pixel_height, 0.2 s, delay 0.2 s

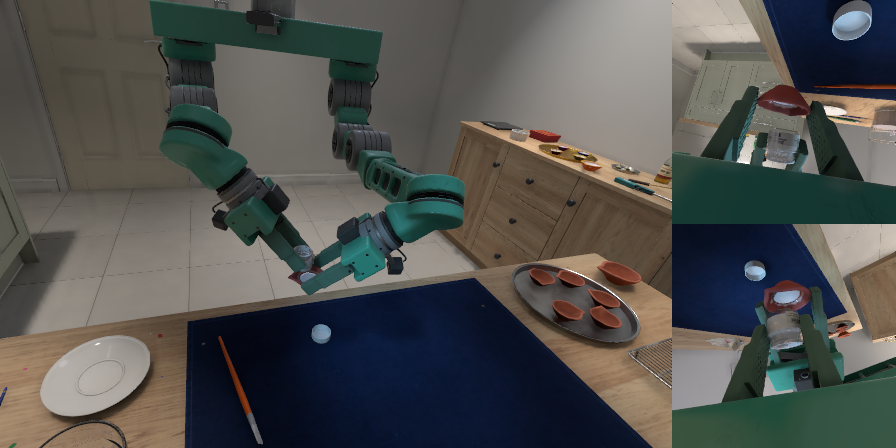R -14 334 459, 67 74 -5, 8 0 100, 34. L -2 373 467, -72 69 5, -7 -1 -100, 55. Base. Camera 464, 6 49 87, 99 -12 0

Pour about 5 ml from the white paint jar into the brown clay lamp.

R303259130500500500494 L308276092500500500495 B500500500
